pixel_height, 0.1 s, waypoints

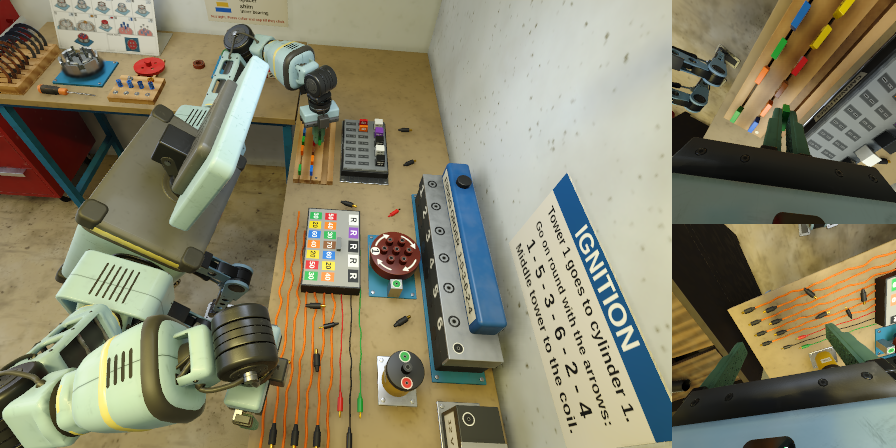R -81 644 138, 0 100 0, 17 0 99, 110. L -7 813 921, -1 100 0, 93 1 38, 8. Base. Camera 912, 5 81 58, 100 -6 0

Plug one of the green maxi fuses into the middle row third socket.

R262382268 L350127099500411499492 B500500500
